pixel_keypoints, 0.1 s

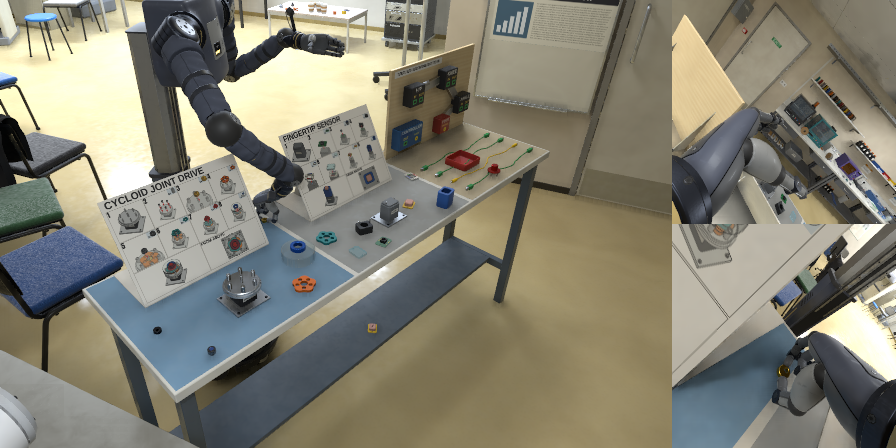R -239 -7 1737, -1 83 56, -92 -23 32, 8, tips 17 30 106, 18 61 107, 7 43 66, -10 40 59, -21 40 53. L -36 -623 1826, 28 59 -76, -96 19 -20, 96, tips 15 12 123, 21 -106 124, 4 -106 125, -13 -107 122, -28 -104 102. Base. Camera 963, 1 -83 -56

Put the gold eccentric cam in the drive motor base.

R427441492432489494427487492t500502499i500496499m500501498r500500500l500501499 L481220500
